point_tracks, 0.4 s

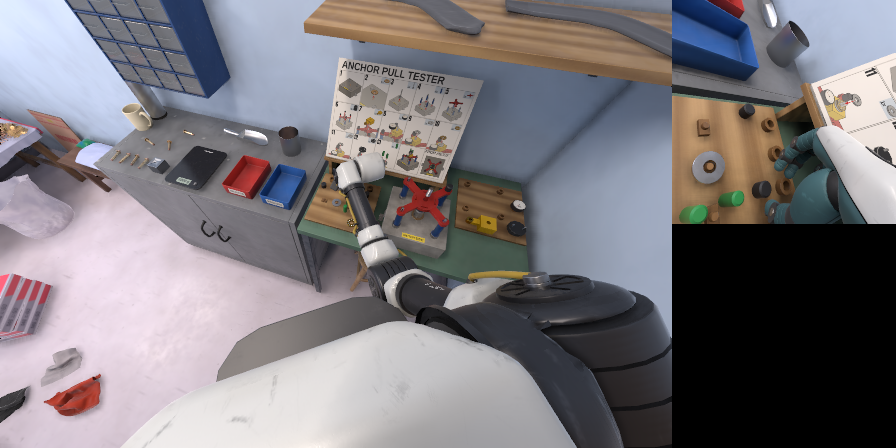R 61 -138 857, 16 44 88, -45 -76 46, 32, tips 15 24 125, 23 70 125, 6 70 125, -10 40 66, -22 39 59. Base. Camera 1537, 0 -52 -85
0: (348.3, 162.8, 0.751)
1: (355.3, 189.9, 0.845)
2: (348.5, 180.1, 0.869)
3: (0.015, 0.024, 0.125)
4: (0.023, 0.070, 0.125)
5: (0.006, 0.070, 0.125)
6: (-0.010, 0.040, 0.066)
7: (-0.022, 0.039, 0.059)
base: (0.000, 0.000, 0.000)

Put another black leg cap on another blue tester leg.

0: (348.2, 168.0, 0.771)
1: (355.0, 194.0, 0.864)
2: (348.3, 184.3, 0.888)
7: (-0.021, 0.039, 0.059)
